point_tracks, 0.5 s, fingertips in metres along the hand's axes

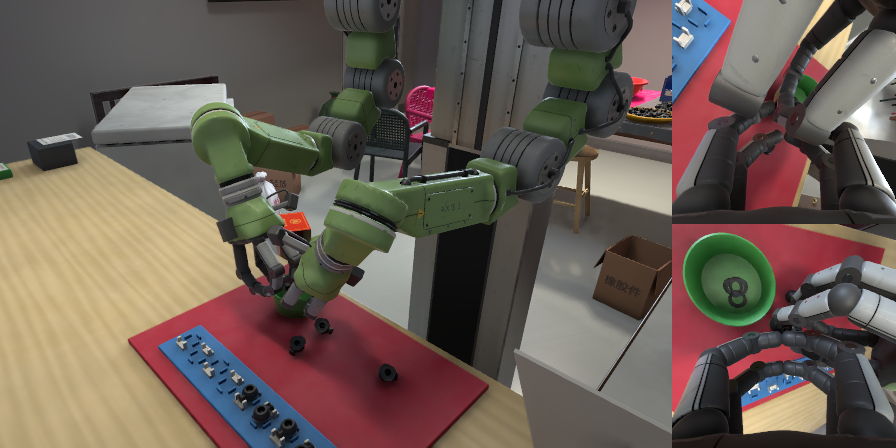R -88 105 724, 32 94 14, 64 -10 -76, 0, tips 18 -8 130, 18 5 130, -18 5 130, -18 -7 130. L -50 107 737, -33 46 82, 35 -75 56, 14, tips 18 14 147, 18 -16 146, -18 -8 143, -18 8 143. Base. Camera 508, 0 -89 -45
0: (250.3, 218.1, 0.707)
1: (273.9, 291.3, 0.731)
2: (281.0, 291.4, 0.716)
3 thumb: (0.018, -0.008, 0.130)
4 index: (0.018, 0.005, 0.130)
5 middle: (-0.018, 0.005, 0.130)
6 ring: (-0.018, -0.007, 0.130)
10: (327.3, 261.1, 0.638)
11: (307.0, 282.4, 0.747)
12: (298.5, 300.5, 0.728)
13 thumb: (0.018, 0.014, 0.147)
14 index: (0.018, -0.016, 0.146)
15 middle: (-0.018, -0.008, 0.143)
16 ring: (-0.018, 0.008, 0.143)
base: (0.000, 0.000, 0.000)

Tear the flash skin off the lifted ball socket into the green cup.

0: (252.6, 215.5, 0.700)
1: (278.2, 289.8, 0.720)
2: (285.2, 289.4, 0.705)
3 thumb: (0.018, -0.003, 0.127)
4 index: (0.018, -0.004, 0.125)
5 middle: (-0.018, -0.003, 0.125)
6 ring: (-0.018, 0.001, 0.126)
10: (327.2, 260.9, 0.638)
11: (305.2, 285.9, 0.743)
12: (300.2, 296.6, 0.731)
13 thumb: (0.018, 0.009, 0.145)
14 index: (0.018, -0.008, 0.144)
15 middle: (-0.018, -0.008, 0.144)
16 ring: (-0.018, 0.009, 0.144)
